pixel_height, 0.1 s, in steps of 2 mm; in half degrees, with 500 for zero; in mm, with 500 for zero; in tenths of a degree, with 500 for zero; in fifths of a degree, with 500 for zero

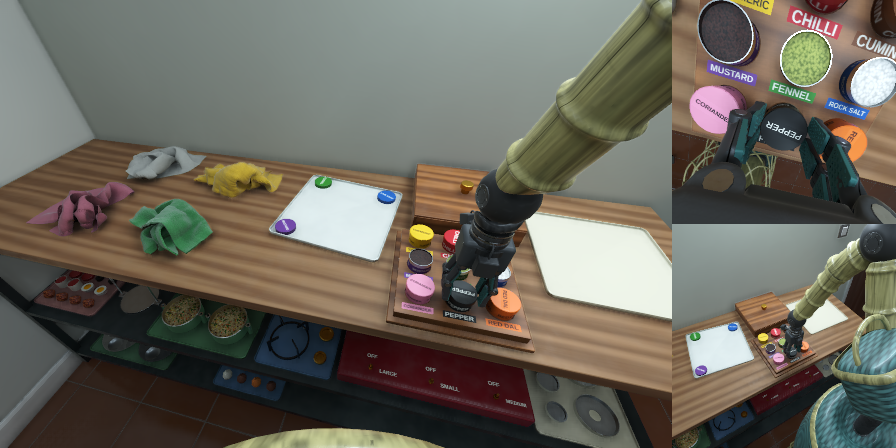R 258 491 363, 0 100 0, 97 0 -23, 56. Base. Head 1 41. Camera 1381, 0 66 75, 100 0 0

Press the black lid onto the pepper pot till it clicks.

R463289442500500500490 B500500500
